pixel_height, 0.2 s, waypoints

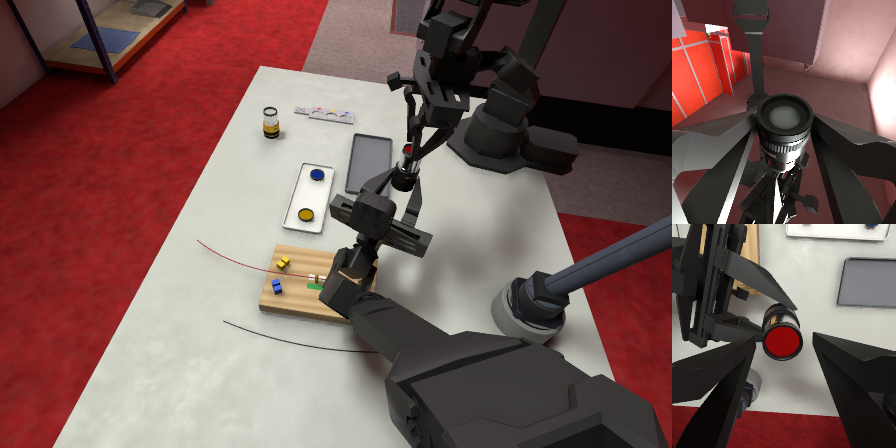R 143 323 428, -2 100 -4, 3 4 100, 44. L 138 382 420, 44 -29 85, -89 0 46, 37. Camera 552, 7 76 64, 100 -9 0

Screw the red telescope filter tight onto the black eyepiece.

R416143229501469501500 L403177170500500500490
